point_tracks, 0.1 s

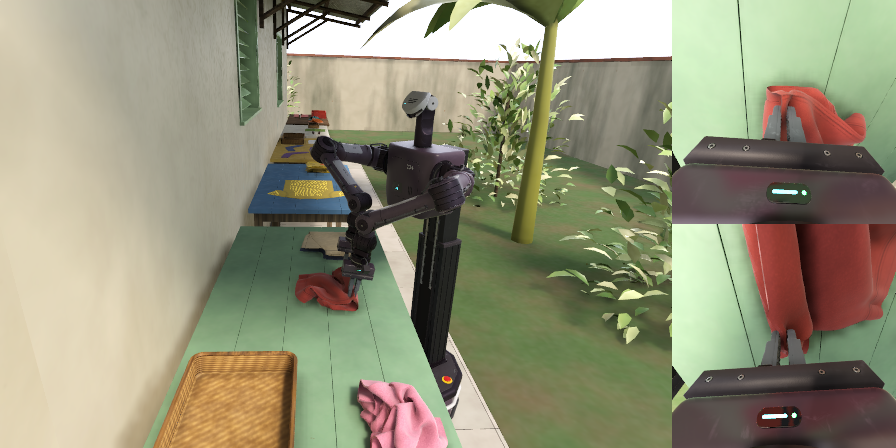R 44 176 1719, -20 92 34, -98 -16 -13, 10. L 59 251 1518, -20 92 34, -98 -16 -13, 8. Base. Camera 1625, 3 -94 -35
0: (351.9, 239.2, 1.679)
1: (349.4, 266.3, 1.721)
2: (342.3, 265.2, 1.717)
10: (358.4, 262.8, 1.477)
11: (347.5, 291.6, 1.516)
12: (355.0, 292.7, 1.520)
base: (0.000, 0.000, 0.000)

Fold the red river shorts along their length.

0: (357.0, 242.4, 1.679)
1: (353.2, 269.3, 1.720)
2: (347.3, 268.3, 1.717)
10: (364.4, 266.8, 1.477)
11: (352.7, 295.4, 1.515)
12: (359.9, 296.6, 1.519)
